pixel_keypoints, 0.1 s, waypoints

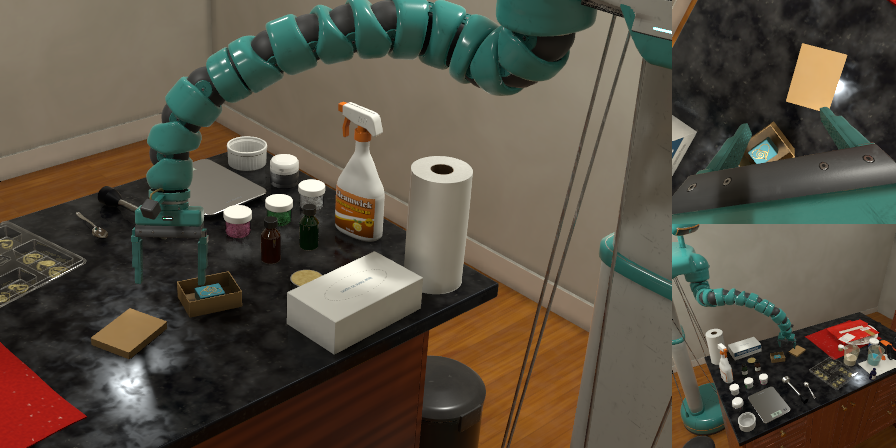R -285 91 1847, -2 98 19, -100 -2 -1, 96. Camera 1073, 3 -87 -49

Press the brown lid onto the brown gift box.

R317493480344603477282585493
